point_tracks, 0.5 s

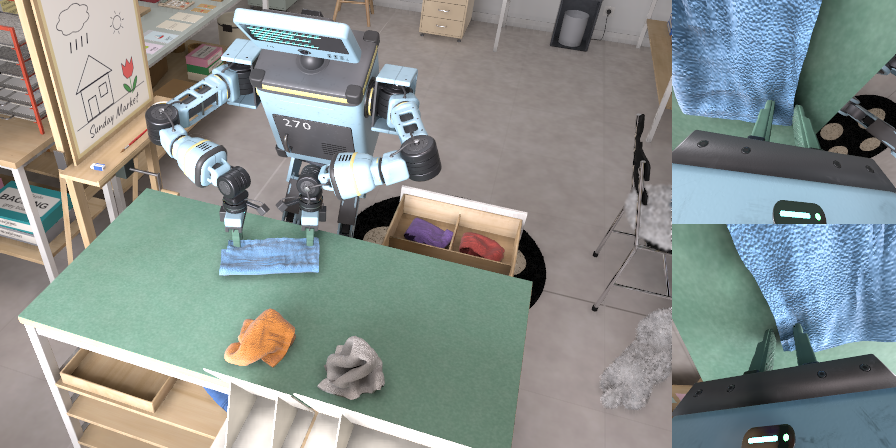R -289 46 1848, -4 78 63, -3 63 -78, 25. L -76 44 1859, -3 79 61, 1 -61 79, 26. Base. Camera 2019, 4 -78 -63
0: (234.7, 206.5, 1.772)
1: (238.3, 233.7, 1.866)
2: (235.9, 243.7, 1.830)
10: (309.7, 205.3, 1.785)
11: (309.8, 233.1, 1.877)
12: (309.1, 242.9, 1.840)
base: (0.000, 0.000, 0.000)

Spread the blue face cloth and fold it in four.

0: (234.0, 208.8, 1.770)
1: (237.3, 237.8, 1.857)
2: (235.9, 243.8, 1.836)
10: (309.4, 207.7, 1.783)
11: (309.4, 237.3, 1.867)
12: (309.0, 243.2, 1.846)
